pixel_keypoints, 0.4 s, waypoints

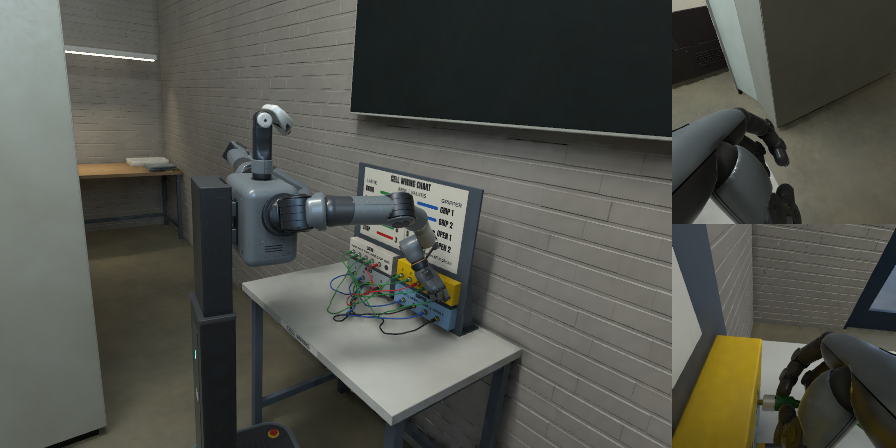R 381 275 1523, 33 81 48, 29 40 -87, 0, tips 14 35 108, 25 55 110, 6 45 64, -14 43 56. L -261 35 1942, -10 68 73, 91 -23 35, 9, tips 18 -29 107, 25 -64 109, 6 -44 75, -13 -40 67. Base. Camera 807, 6 -96 -27

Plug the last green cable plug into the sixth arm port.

R597572505602606505605611505t506521488i498480485m500500499r500500500 L443483500447508502439512499t500500500i500500500m500500499r500500500
